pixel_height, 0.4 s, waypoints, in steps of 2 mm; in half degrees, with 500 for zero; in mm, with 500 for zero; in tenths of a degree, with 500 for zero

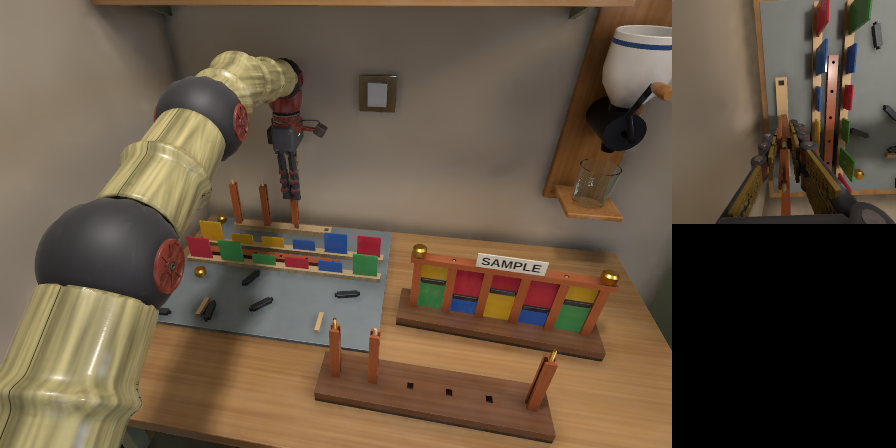R -120 525 914, 0 100 0, -19 0 -98, 17. Base. Camera 1490, -1 57 82, 100 2 0

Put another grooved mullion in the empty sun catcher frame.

R297179507500500500492 B500500500
